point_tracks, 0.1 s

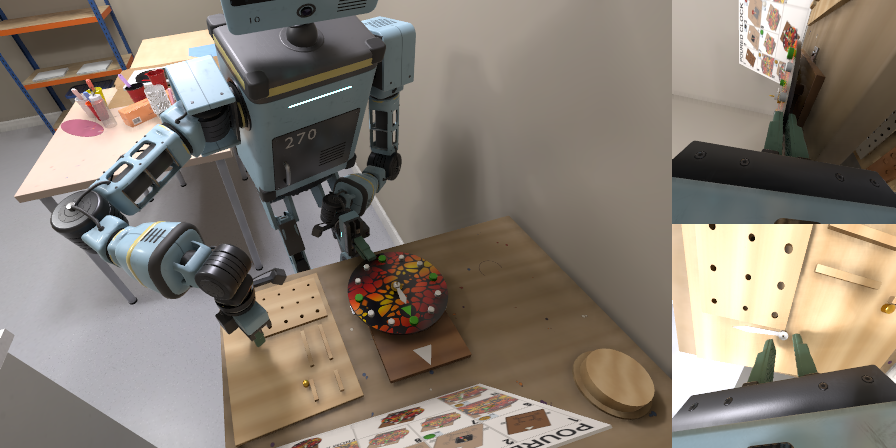R -169 229 718, 8 72 69, 71 44 -55, 25. L 84 83 848, 44 60 -67, 7 72 69, 6. Base. Camera 685, -8 -72 -69
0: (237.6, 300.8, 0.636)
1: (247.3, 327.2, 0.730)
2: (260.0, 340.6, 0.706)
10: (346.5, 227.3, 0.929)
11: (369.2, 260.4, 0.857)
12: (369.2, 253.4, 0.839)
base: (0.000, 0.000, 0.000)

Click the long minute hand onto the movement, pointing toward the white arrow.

0: (239.1, 303.9, 0.643)
1: (248.6, 329.5, 0.738)
2: (261.0, 343.1, 0.713)
10: (346.4, 227.4, 0.929)
11: (369.1, 259.8, 0.856)
12: (369.2, 254.4, 0.842)
